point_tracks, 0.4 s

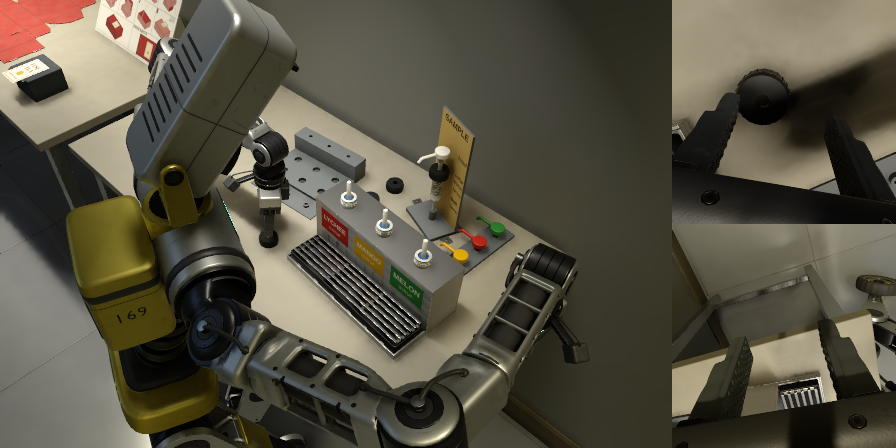R 275 208 938, 0 70 71, -76 47 -45, 50. L -160 -9 1414, -11 70 70, -15 -71 69, 64. Base. Camera 1062, 0 -70 -72
0: (530.8, 311.5, 0.853)
1: (527.0, 345.3, 0.954)
2: (498.8, 370.9, 0.923)
10: (267.8, 180.5, 1.330)
11: (264.9, 206.8, 1.443)
12: (267.5, 232.3, 1.386)
base: (0.000, 0.000, 0.000)

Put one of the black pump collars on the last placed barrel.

0: (530.8, 311.5, 0.852)
1: (526.9, 345.2, 0.954)
2: (498.7, 370.8, 0.922)
10: (269.0, 182.2, 1.326)
11: (265.1, 208.5, 1.439)
12: (268.3, 234.1, 1.381)
